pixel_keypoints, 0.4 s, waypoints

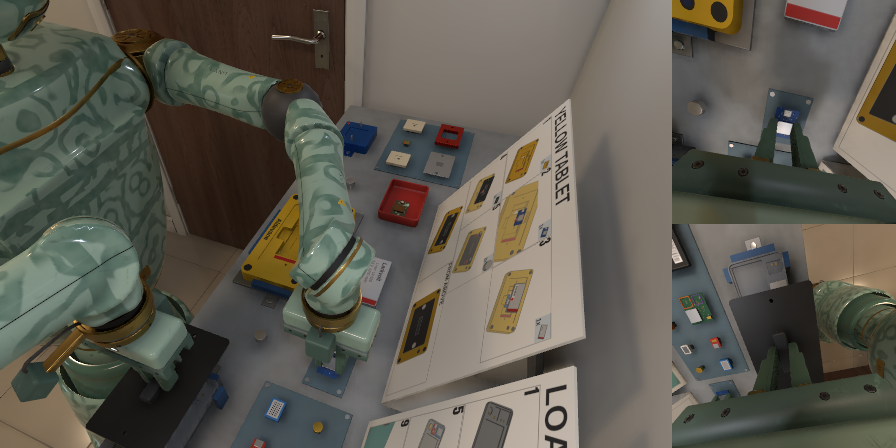R -213 182 501, 0 71 70, -93 -25 26, 15. L -7 190 579, -1 72 69, 93 27 -26, 19. Camera 565, -1 -71 -70

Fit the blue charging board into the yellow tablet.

R288642500333729502315717498 L490579495501666497478654495
